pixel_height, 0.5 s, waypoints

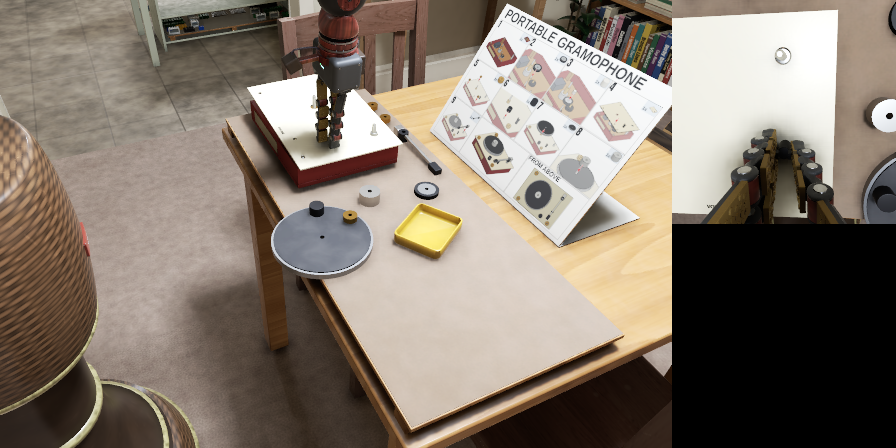R -8 545 888, -6 99 11, 43 13 -89, 13. Base. Camera 658, 0 65 76, 100 0 0

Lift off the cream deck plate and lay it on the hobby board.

R331106174497504498487 B500500500
